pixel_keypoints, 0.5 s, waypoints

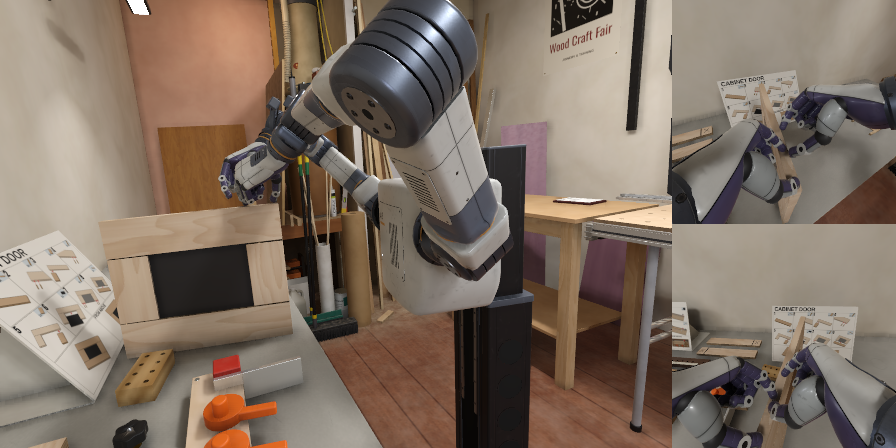R -205 -70 742, 15 88 -46, -99 10 -14, 26, tips 15 19 124, 15 75 125, 6 44 74, -10 41 66, -21 39 59. L -164 -55 732, -4 66 75, 98 -11 15, 26, tips 15 -19 125, 14 -77 126, 7 -43 74, -9 -40 66, -21 -39 59. Base. Camera 386, -8 -98 -18

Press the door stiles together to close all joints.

R409406495422470495398473494t500499500i500501500m500500501r500500501l500500499 L414404505435469505411473504t495503501i500500499m500500499r500500500l500500500 B500500500
